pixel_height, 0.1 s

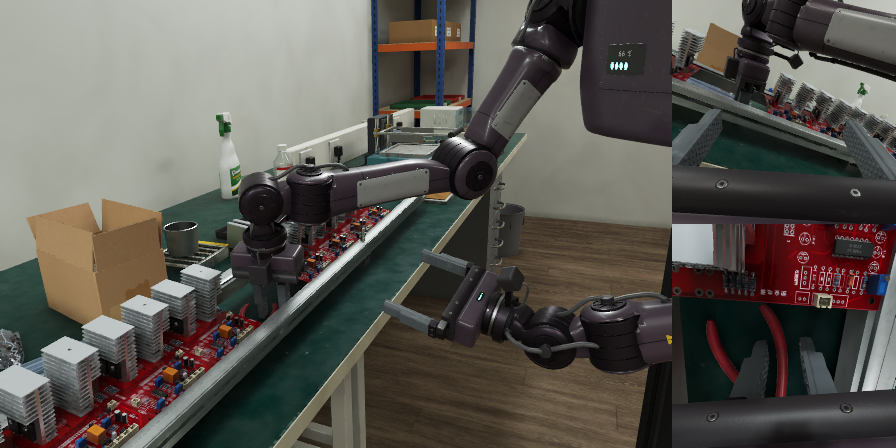R -122 412 807, 1 99 13, 97 2 -24, 28. L 101 331 727, -83 -17 53, 56 -34 76, 110. Camera 428, -1 31 95, 100 4 0

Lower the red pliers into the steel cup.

R273311012500500500500 L410281097
